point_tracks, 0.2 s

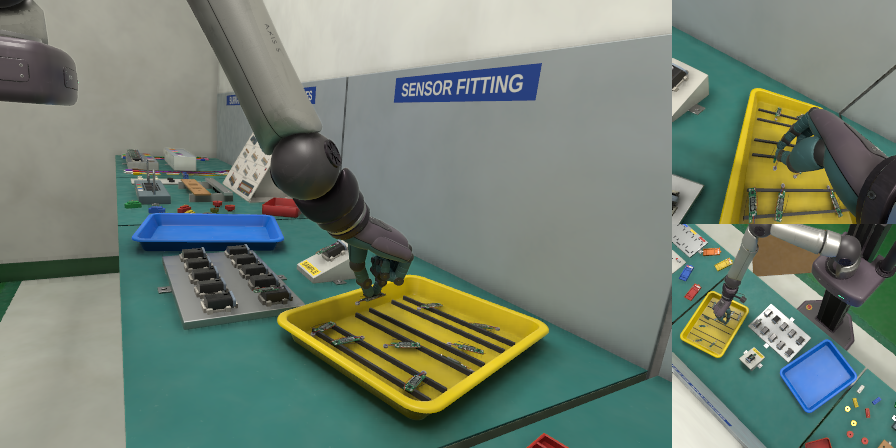R 54 94 619, -5 89 46, 91 -15 38, 0, tips 14 41 124, 16 55 126, 7 44 65, -10 42 58, -22 41 53. Base. Camera 1096, 7 -97 -23
0: (379.3, 214.0, 0.564)
1: (365.5, 288.4, 0.616)
2: (377.4, 285.6, 0.623)
3: (0.014, 0.041, 0.124)
4: (0.016, 0.055, 0.126)
5: (0.007, 0.044, 0.065)
6: (-0.010, 0.042, 0.058)
7: (-0.022, 0.041, 0.053)
base: (0.000, 0.000, 0.000)

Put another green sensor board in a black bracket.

0: (363.1, 203.2, 0.576)
1: (353.4, 280.1, 0.621)
2: (362.8, 275.4, 0.633)
3: (0.015, 0.047, 0.122)
4: (0.017, 0.049, 0.124)
5: (0.007, 0.044, 0.066)
6: (-0.011, 0.042, 0.058)
7: (-0.021, 0.041, 0.052)
